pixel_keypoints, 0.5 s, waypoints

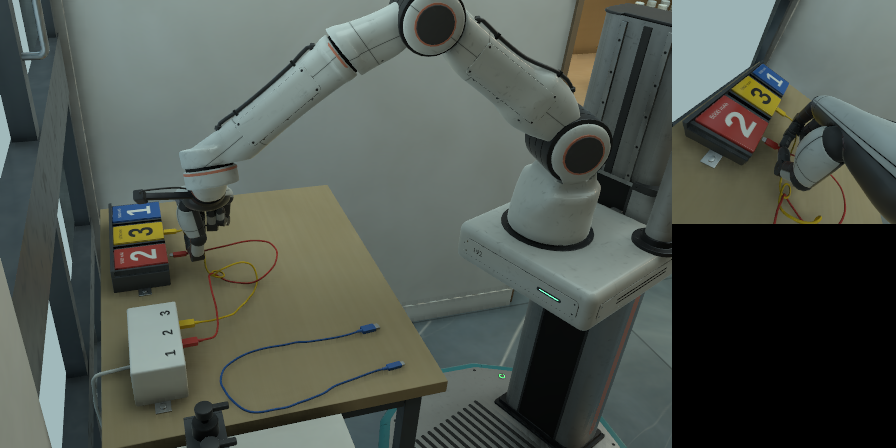R -280 58 1303, -6 85 52, -29 -51 81, 0, tips 24 58 156, 27 74 157, 9 65 89, -15 61 79, -32 59 72. Base. Camera 773, 4 -85 -52

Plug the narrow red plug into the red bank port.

R355462496359546497358537497t501510495i501490494m500500500r501501499l501500500 B500500500
